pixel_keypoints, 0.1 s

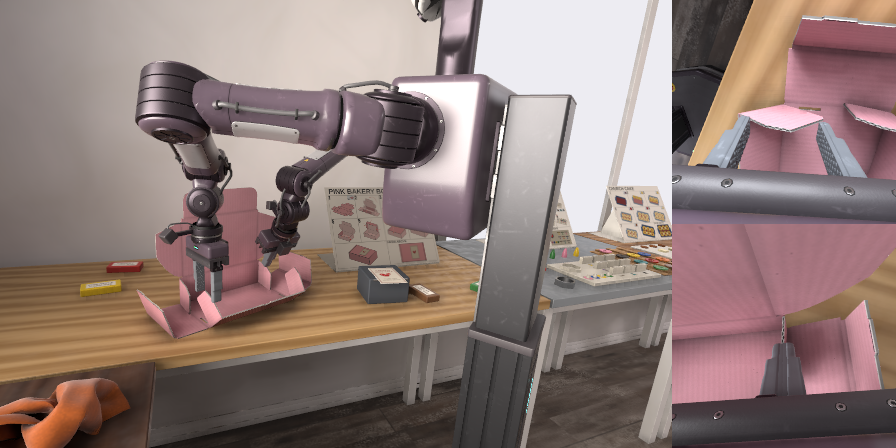R -200 109 1121, -43 70 57, 71 -12 69, 0. L -289 151 873, -5 97 23, -71 -20 68, 66. Base. Camera 1261, 6 -97 -23

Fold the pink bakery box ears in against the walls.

R445516501427560497435557502 L370524510362590509380608510 B500500500
